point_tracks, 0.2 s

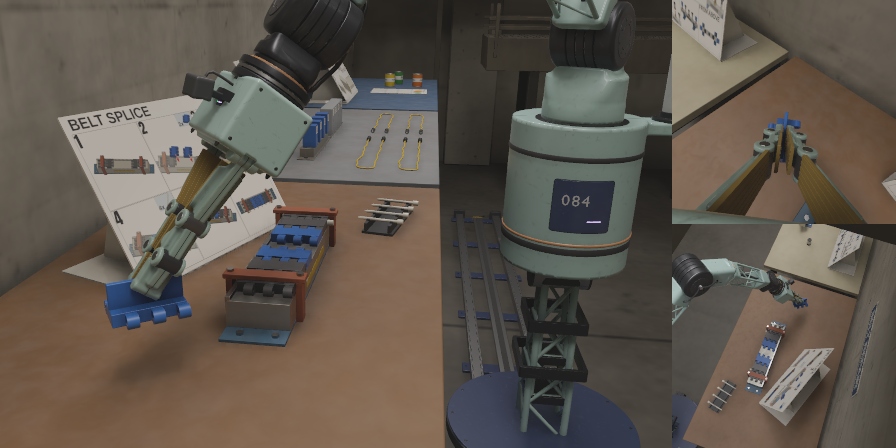R -205 56 720, -53 85 -2, -47 -28 84, 5. Base. Camera 433, 0 -95 -32
0: (208.7, 182.5, 0.722)
1: (153.6, 277.2, 0.709)
2: (148.5, 269.7, 0.730)
base: (0.000, 0.000, 0.000)

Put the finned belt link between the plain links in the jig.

0: (234.3, 169.2, 0.758)
1: (180.8, 256.9, 0.756)
2: (178.0, 251.0, 0.774)
